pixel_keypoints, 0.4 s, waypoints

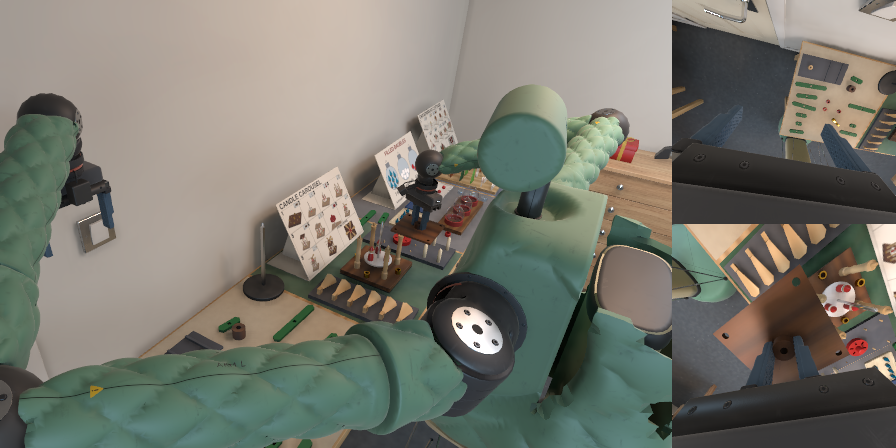R 268 -1 1545, -7 86 51, -60 -44 67, 27. L -462 19 857, -6 86 50, 52 -40 76, 110. Base. Camera 1051, 6 -86 -50

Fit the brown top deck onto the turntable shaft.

R587461511586513513577505509 L228423500 B500500500
